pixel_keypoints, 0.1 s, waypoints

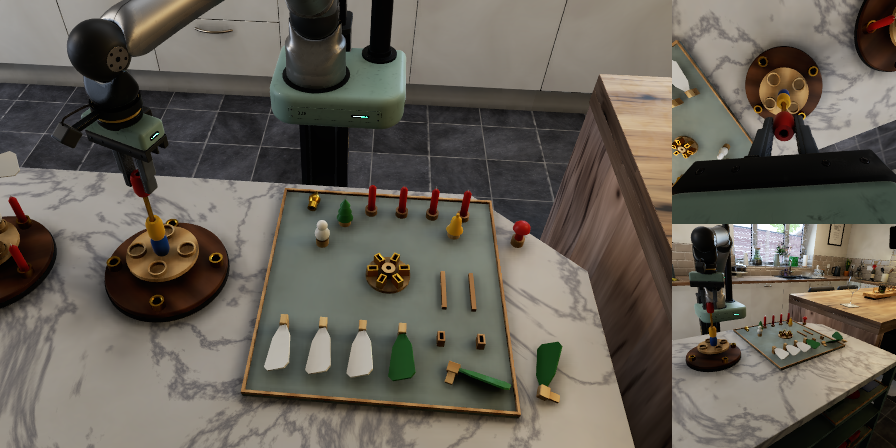R -303 -67 919, 0 70 72, -89 -33 31, 27. Base. Camera 1699, 0 -70 -72

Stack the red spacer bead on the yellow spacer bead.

R292373534316465535305459526 B500500500
